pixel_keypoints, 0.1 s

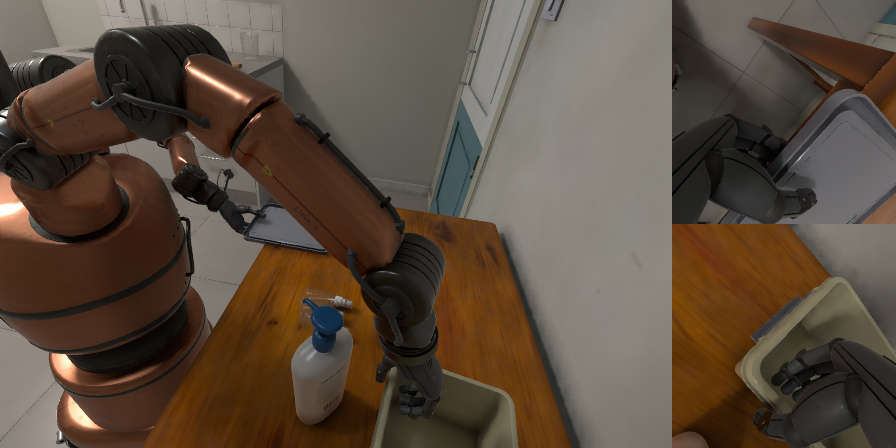R 80 224 451, -43 64 64, 84 55 2, 26, tips 13 21 104, 18 59 105, 3 61 105, -10 63 102. L -203 -5 895, 98 17 -13, 6 -81 -59, 30, tips 13 -19 105, 18 -61 105, 3 -61 105, -10 -61 102. Camera 537, 6 -81 -59

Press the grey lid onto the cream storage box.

R612688499540722499571753500t499495501i500504501m500502501r500500500 L386485500426483497427508503t500500500i500501500m500500500r500500500
